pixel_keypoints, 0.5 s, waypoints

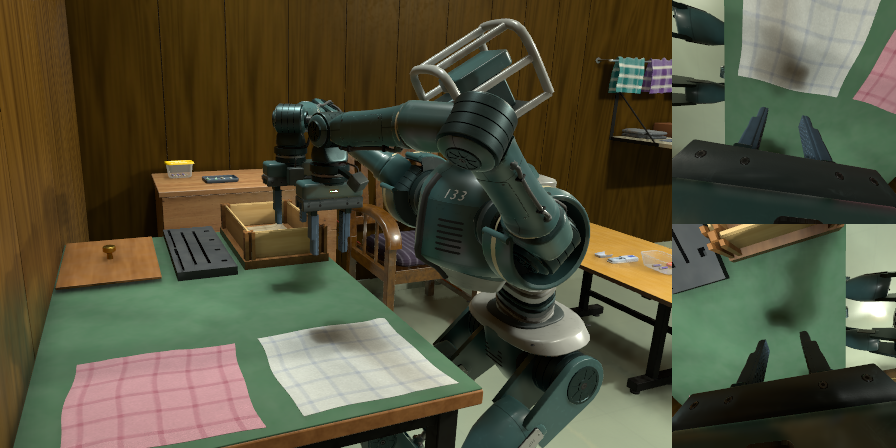R -98 -15 1194, -2 97 26, 93 -8 35, 44. L -13 40 1002, -2 96 27, -93 8 -35, 44. Base. Camera 458, 2 -96 -26

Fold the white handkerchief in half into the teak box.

R481460352465556355496551358 L533506320
